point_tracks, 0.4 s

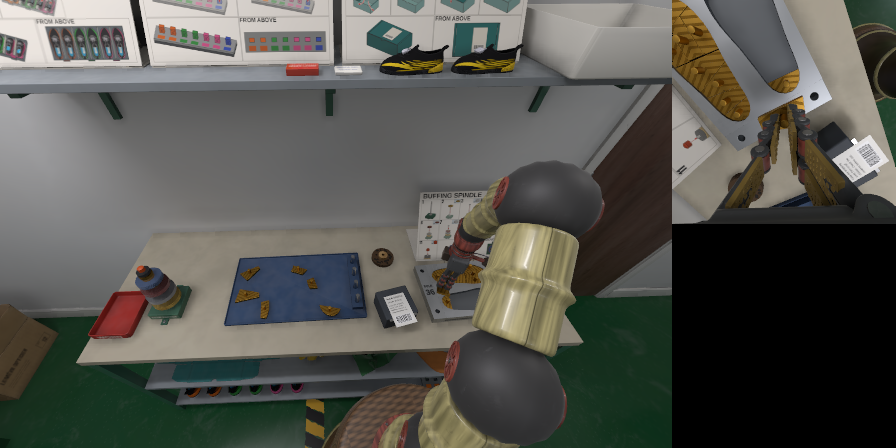R 383 206 944, -1 70 71, -40 65 -64, 10. Base. Camera 950, 0 -70 -71
0: (454.9, 261.0, 0.858)
1: (444.3, 278.0, 0.953)
2: (443.2, 284.7, 0.934)
base: (0.000, 0.000, 0.000)

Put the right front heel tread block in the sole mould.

0: (474.6, 272.1, 0.870)
1: (461.6, 288.0, 0.965)
2: (462.7, 294.6, 0.947)
